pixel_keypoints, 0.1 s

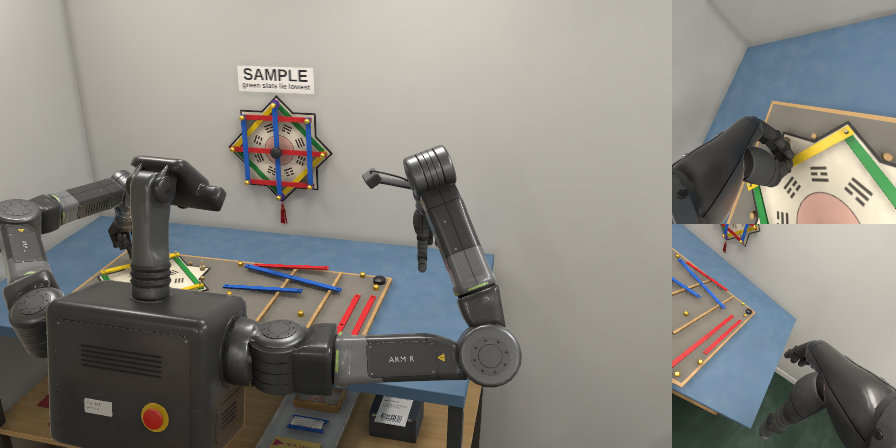R 171 52 1333, 2 92 39, 28 -38 88, 96, tips 15 -12 123, 21 106 124, 4 106 125, -13 107 122, -28 104 102. L -520 87 1887, 16 97 21, 52 10 -85, 0, tips 15 -42 123, 23 -52 124, 6 -56 125, -10 -43 56, -22 -42 51. Base. Camera 853, -3 -92 -39

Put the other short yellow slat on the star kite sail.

R592450501 L294487502304553502302551502t500495499i500499500m500503499r500500500l500500500 B500500500
